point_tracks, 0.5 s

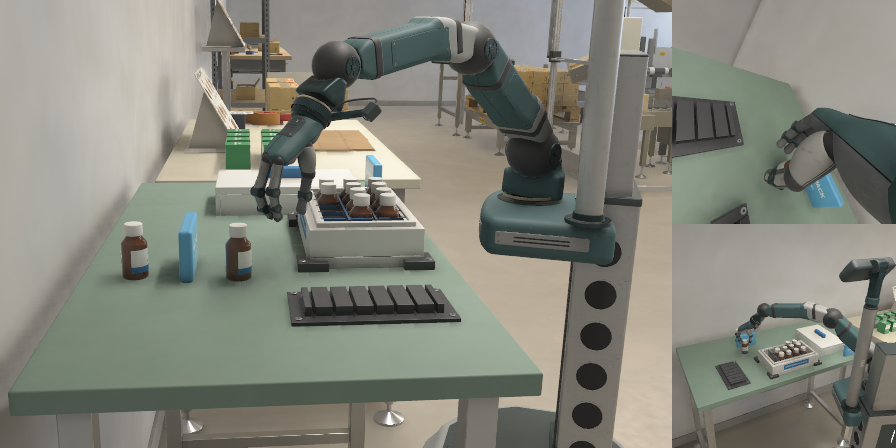R -72 -24 1162, -2 97 26, -70 17 -69, 37, tips 15 21 125, 21 72 126, 4 73 126. Base. Camera 393, 2 -97 -26
0: (287.5, 127.9, 1.132)
1: (301.2, 204.5, 1.182)
2: (273.3, 210.4, 1.143)
3: (0.015, 0.021, 0.125)
4: (0.021, 0.072, 0.126)
5: (0.004, 0.073, 0.126)
base: (0.000, 0.000, 0.000)

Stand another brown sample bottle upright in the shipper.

0: (288.3, 127.6, 1.131)
1: (301.9, 204.3, 1.181)
2: (274.0, 210.2, 1.142)
4: (0.021, 0.073, 0.126)
base: (0.089, 0.001, 0.023)
